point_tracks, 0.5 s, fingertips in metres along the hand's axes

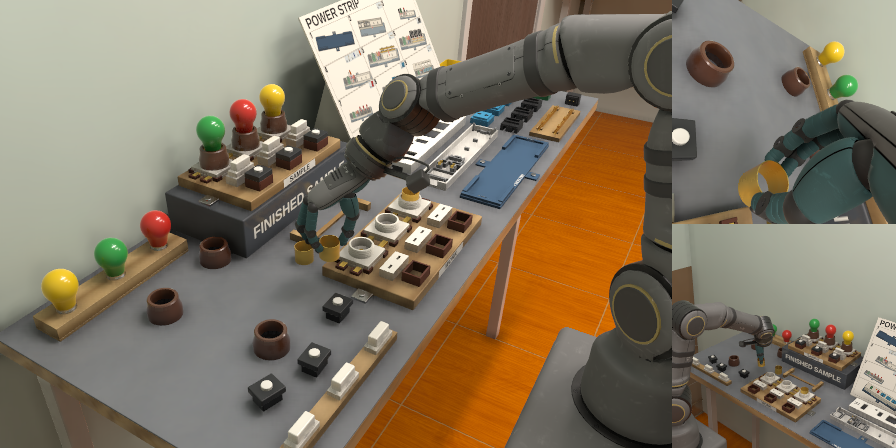R -10 23 880, -2 81 59, -97 12 -19, 22, tips 13 21 104, 20 55 106, 6 55 105. Base. Camera 578, 0 -84 -54
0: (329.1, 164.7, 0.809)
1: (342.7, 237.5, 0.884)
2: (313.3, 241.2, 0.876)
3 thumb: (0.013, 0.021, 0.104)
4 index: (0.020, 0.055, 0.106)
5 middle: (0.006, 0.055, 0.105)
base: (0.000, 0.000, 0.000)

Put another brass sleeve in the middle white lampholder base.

0: (390.3, 135.4, 0.880)
1: (390.5, 200.2, 0.964)
2: (373.5, 202.2, 0.959)
3 thumb: (0.014, 0.035, 0.101)
4 index: (0.019, 0.048, 0.104)
5 middle: (0.005, 0.049, 0.103)
